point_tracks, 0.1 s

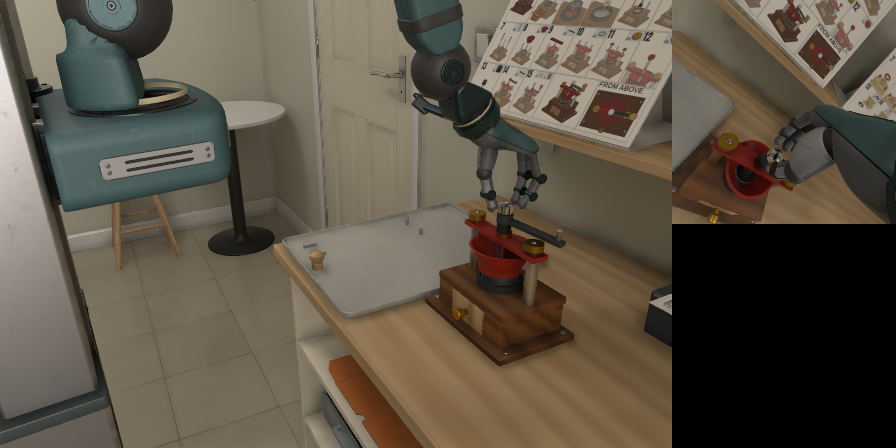R 255 -36 831, 8 91 41, 96 -18 21, 28, tips 15 26 125, 24 68 126, 6 69 125. Base. Camera 525, -4 -92 -40
0: (509.2, 119.9, 0.782)
1: (490.8, 201.4, 0.826)
2: (519.5, 196.0, 0.836)
3: (0.015, 0.026, 0.125)
4: (0.024, 0.068, 0.126)
5: (0.006, 0.069, 0.125)
base: (0.000, 0.000, 0.000)

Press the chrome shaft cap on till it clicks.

0: (509.2, 119.9, 0.783)
1: (494.3, 200.7, 0.828)
2: (516.0, 196.7, 0.835)
3: (0.015, 0.032, 0.125)
4: (0.024, 0.061, 0.126)
5: (0.006, 0.064, 0.125)
